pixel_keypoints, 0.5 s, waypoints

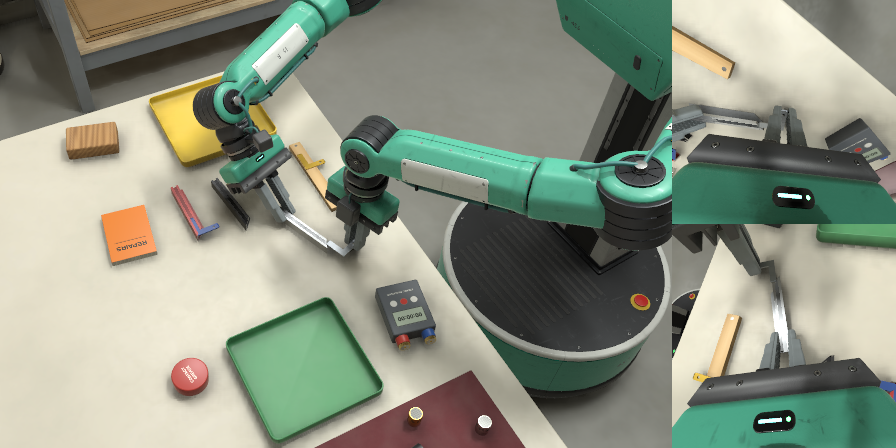R -90 -21 1307, 46 81 35, -65 58 -49, 12. L 32 25 1268, -9 66 74, 76 53 -38, 9. Camera 1036, 3 -62 -79

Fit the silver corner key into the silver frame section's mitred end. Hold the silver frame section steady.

R412392501451476498443486503 L524448501520528502510518500
